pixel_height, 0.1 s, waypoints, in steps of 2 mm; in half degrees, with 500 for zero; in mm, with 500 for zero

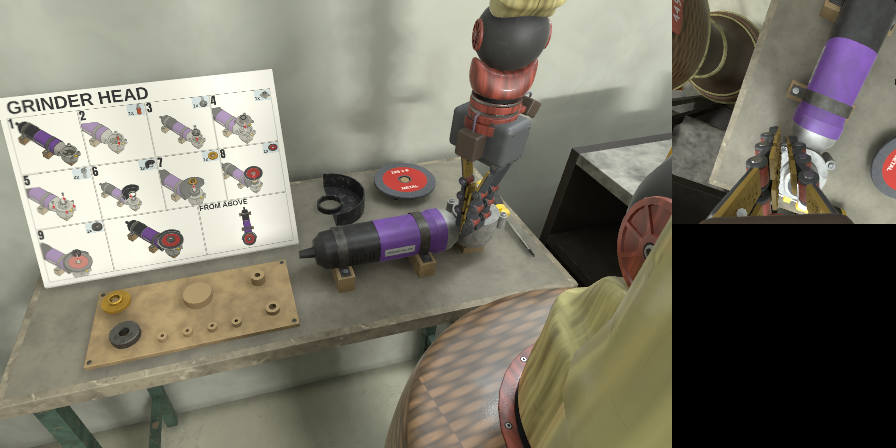R 199 447 546, -1 100 0, -62 -1 79, 7. Camera 1345, -1 64 77, 100 2 0

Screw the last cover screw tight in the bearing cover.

R467217449500524499493
